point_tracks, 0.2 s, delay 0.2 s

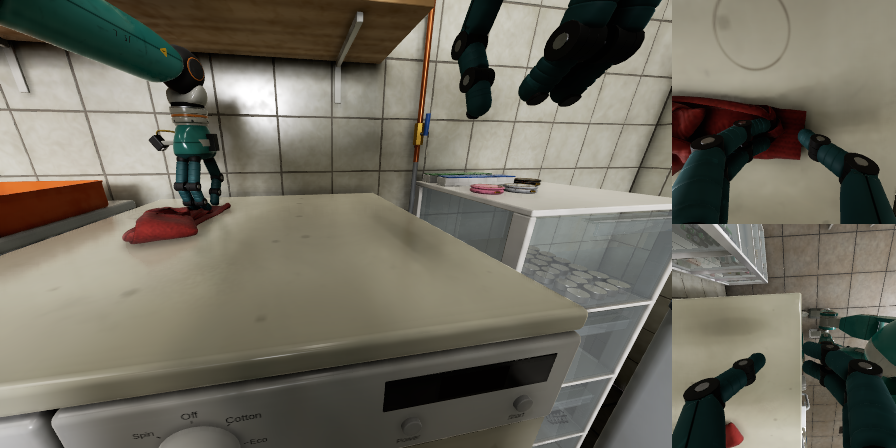R 124 -97 158, 0 95 31, 17 31 -94, 40, tips 0 -29 146, 12 28 146, -12 28 146. L -270 -48 472, 0 94 35, 5 -35 94, 30, tips 0 24 145, 12 -23 146, -12 -23 146. Base. Head -10 18. Camera 121, 0 -95 -31
0: (565.6, -169.5, 0.120)
1: (478.6, 95.4, 0.186)
2: (558.3, 72.0, 0.130)
3: (0.000, -0.029, 0.146)
4: (0.012, 0.028, 0.146)
5: (-0.012, 0.028, 0.146)
10: (194.2, 139.7, 0.431)
11: (213.3, 197.5, 0.496)
12: (199.5, 203.5, 0.449)
13: (0.000, 0.024, 0.145)
14: (0.012, -0.023, 0.146)
15: (-0.012, -0.023, 0.146)
base: (0.000, 0.000, 0.000)
head: (-0.173, 0.313)

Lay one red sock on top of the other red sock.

0: (564.2, -168.5, 0.121)
1: (478.1, 95.4, 0.186)
2: (556.7, 72.3, 0.130)
10: (191.9, 141.2, 0.424)
11: (210.2, 200.2, 0.484)
12: (199.8, 204.9, 0.450)
13: (0.000, 0.017, 0.145)
14: (0.012, -0.017, 0.147)
15: (-0.012, -0.015, 0.146)
